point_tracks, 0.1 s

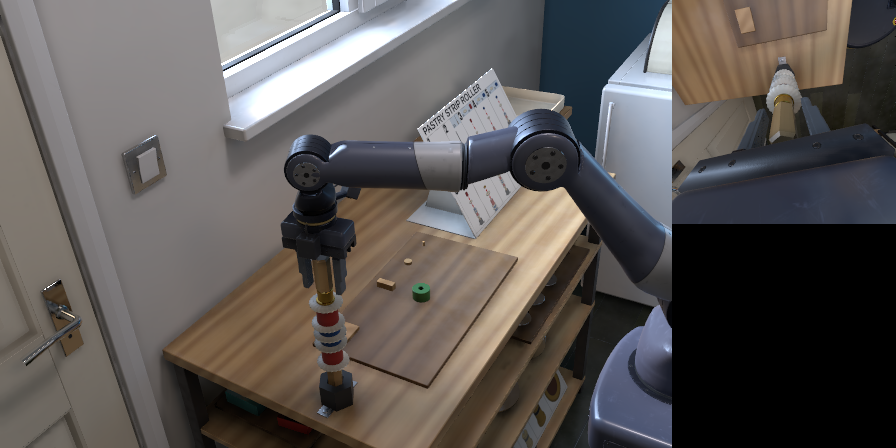R -20 98 1208, 9 85 53, 90 16 -40, 49. Base. Camera 984, -9 -85 -53
0: (315.8, 220.5, 1.145)
1: (304.7, 277.7, 1.222)
2: (341.9, 285.6, 1.194)
base: (0.000, 0.000, 0.000)

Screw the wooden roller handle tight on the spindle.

0: (316.2, 220.3, 1.145)
1: (304.7, 277.4, 1.222)
2: (342.6, 285.5, 1.194)
